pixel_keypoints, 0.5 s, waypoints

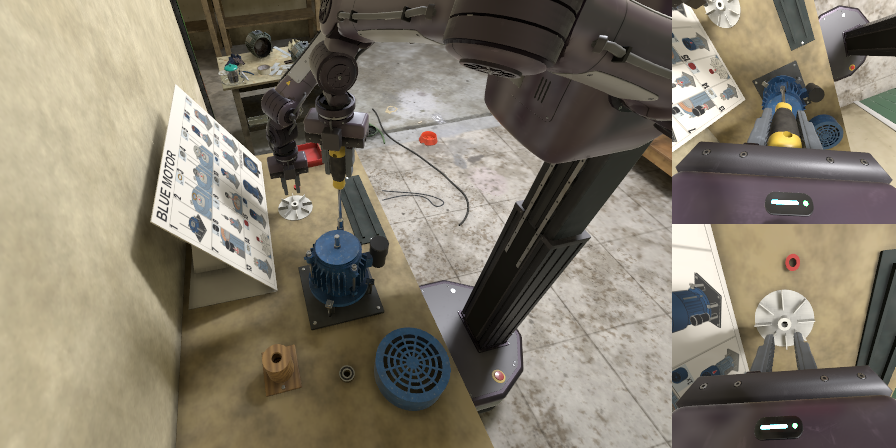R -136 -107 1081, 3 66 75, 97 -19 13, 26. L 6 -113 715, 5 66 75, 97 16 -21, 33. Base. Camera 821, -3 -66 -75

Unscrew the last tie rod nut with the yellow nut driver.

R450401500 L498341500502415516497423487 B500500500
